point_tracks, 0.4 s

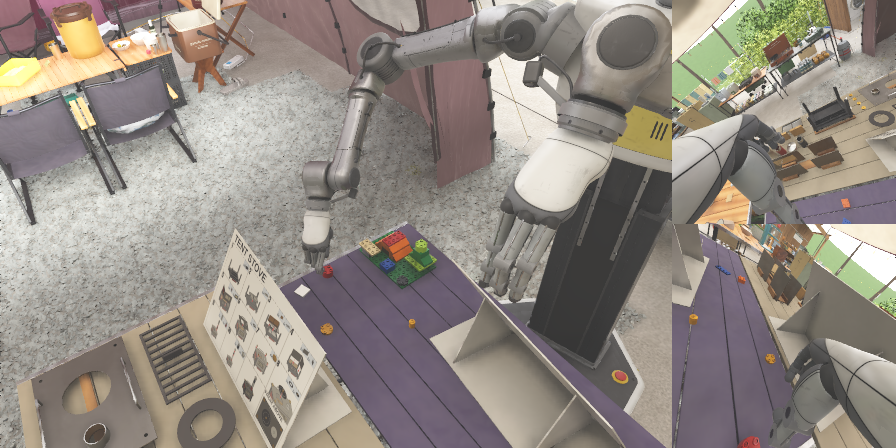R -31 105 1316, 8 77 64, -21 64 -74, 25, tips 15 22 122, 17 78 123, 7 47 80, -11 44 71. L 217 31 589, 8 74 67, 68 -53 51, 104, tips 9 10 133, 25 -112 135, 7 -113 135, -11 -113 131. Base. Camera 1057, -7 -74 -67
0: (318.6, 228.5, 1.239)
1: (325.1, 257.2, 1.333)
2: (321.2, 269.2, 1.299)
3: (0.015, 0.022, 0.122)
4: (0.017, 0.078, 0.123)
5: (0.007, 0.047, 0.080)
6: (-0.011, 0.044, 0.071)
10: (539.9, 166.0, 0.508)
11: (544.2, 221.2, 0.620)
12: (492.4, 280.0, 0.558)
13: (0.009, 0.010, 0.133)
14: (0.025, -0.112, 0.135)
15: (0.007, -0.113, 0.135)
16: (-0.011, -0.113, 0.131)
base: (0.000, 0.000, 0.000)

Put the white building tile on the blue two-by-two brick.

0: (303.2, 234.2, 1.256)
1: (312.1, 261.9, 1.349)
2: (303.0, 273.3, 1.319)
3: (0.015, 0.021, 0.122)
4: (0.016, 0.081, 0.123)
5: (0.007, 0.047, 0.081)
6: (-0.011, 0.044, 0.072)
10: (540.2, 166.0, 0.508)
11: (544.5, 221.2, 0.620)
12: (492.7, 280.0, 0.558)
